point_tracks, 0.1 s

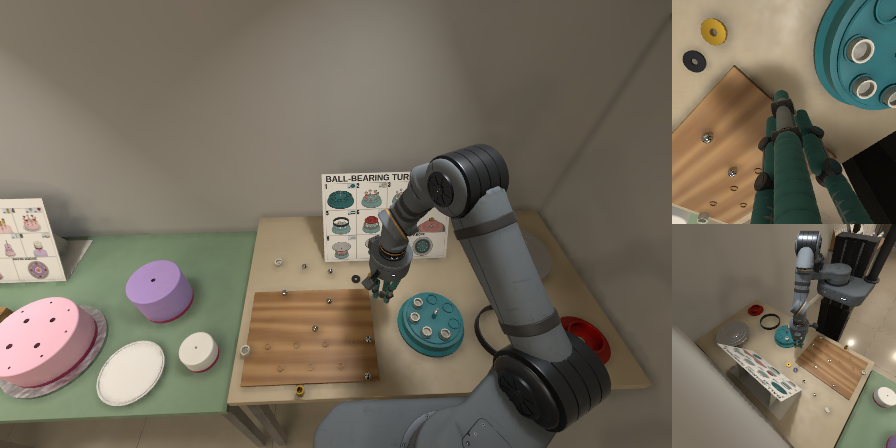R 132 198 893, -1 68 73, 100 -2 3, 23. Base. Camera 883, 0 -68 -73
0: (386.9, 268.4, 0.805)
1: (374.0, 292.9, 0.892)
2: (389.1, 292.5, 0.893)
base: (0.000, 0.000, 0.000)

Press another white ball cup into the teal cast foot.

0: (407.5, 266.2, 0.804)
1: (394.3, 291.0, 0.891)
2: (406.3, 290.7, 0.892)
